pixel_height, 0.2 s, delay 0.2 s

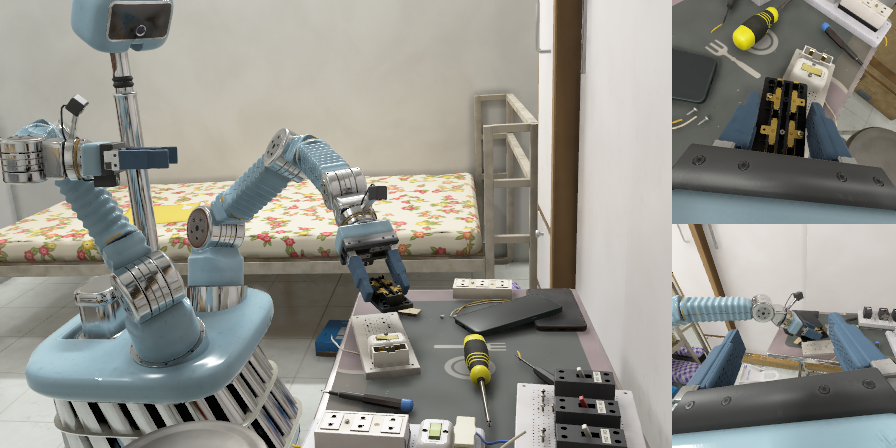R -292 169 1095, 99 7 10, 10 -10 -99, 94. L 52 398 1028, 25 60 -76, -94 -1 -33, 53. Camera 474, -2 27 96, 100 7 0

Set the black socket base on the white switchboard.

R165156304500500500500 L376302060499528501494
